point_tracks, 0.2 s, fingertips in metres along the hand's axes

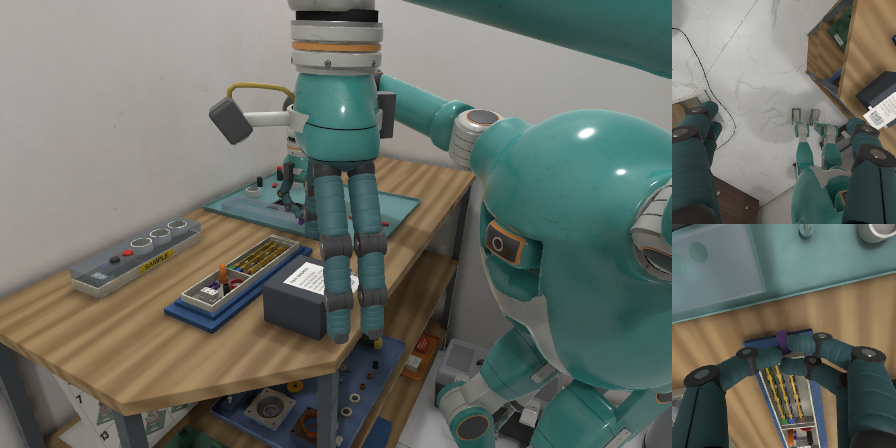R -78 -16 946, -4 90 44, 80 30 -53, 0, tips 0 -10 129, 12 11 131, -12 3 128. L -4 31 345, -3 91 42, -23 -42 88, 126, tips 0 75 145, 12 -74 147, -12 -74 147. Base. Camera 462, 3 -91 -42
0: (300.0, 163.9, 0.893)
1: (296.2, 214.4, 0.952)
2: (303.1, 217.0, 0.941)
3 thumb: (0.000, -0.010, 0.129)
4 index: (0.012, 0.011, 0.131)
5 middle: (-0.012, 0.003, 0.128)
10: (333.8, 110.1, 0.294)
11: (313.0, 223.5, 0.409)
12: (354.8, 315.9, 0.281)
13 thumb: (0.000, 0.075, 0.145)
14 index: (0.012, -0.074, 0.147)
15 middle: (-0.012, -0.074, 0.147)
base: (0.000, 0.000, 0.000)

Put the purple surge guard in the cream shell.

0: (283.7, 168.2, 0.847)
1: (279.7, 220.0, 0.908)
2: (286.5, 223.2, 0.897)
3 thumb: (0.000, -0.006, 0.126)
4 index: (0.012, 0.003, 0.128)
5 middle: (-0.012, 0.004, 0.128)
10: (334.0, 110.1, 0.294)
11: (313.1, 223.3, 0.409)
12: (354.9, 315.9, 0.281)
